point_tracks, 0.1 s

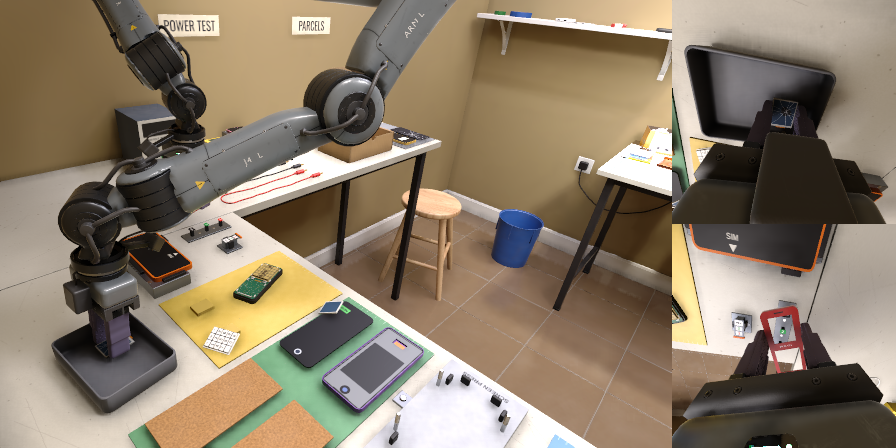R -303 -54 896, -8 87 49, -91 -26 31, 46. L -338 174 635, -13 90 43, -79 -35 51, 33. Base. Camera 506, 8 -87 -49
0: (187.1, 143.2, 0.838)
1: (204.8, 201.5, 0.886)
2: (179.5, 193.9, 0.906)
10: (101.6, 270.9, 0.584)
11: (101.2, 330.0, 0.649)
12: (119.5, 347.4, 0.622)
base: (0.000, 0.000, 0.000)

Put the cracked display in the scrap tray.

0: (187.2, 143.1, 0.838)
1: (203.1, 200.8, 0.887)
2: (181.5, 194.3, 0.905)
10: (103.0, 273.7, 0.587)
11: (103.0, 333.0, 0.651)
12: (120.0, 349.1, 0.626)
